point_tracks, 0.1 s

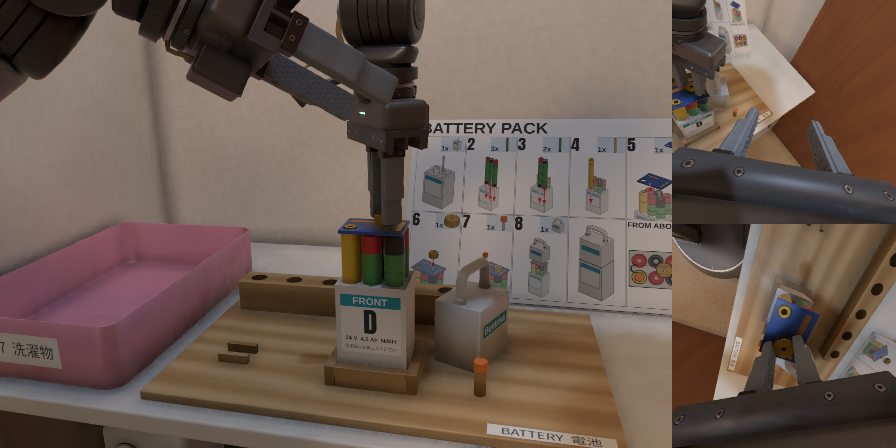R 54 -16 658, 4 96 28, -32 -25 92, 23. L 15 -95 439, 85 40 34, 36 2 -93, 60. Camera 1178, -4 -96 -27
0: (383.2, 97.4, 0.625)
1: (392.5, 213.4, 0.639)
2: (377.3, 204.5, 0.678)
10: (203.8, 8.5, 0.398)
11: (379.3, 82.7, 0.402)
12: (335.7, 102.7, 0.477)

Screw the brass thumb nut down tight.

0: (383.9, 97.5, 0.626)
1: (382.3, 213.2, 0.641)
2: (387.3, 204.9, 0.676)
10: (203.7, 8.3, 0.398)
11: (379.3, 82.6, 0.402)
12: (335.6, 102.6, 0.476)
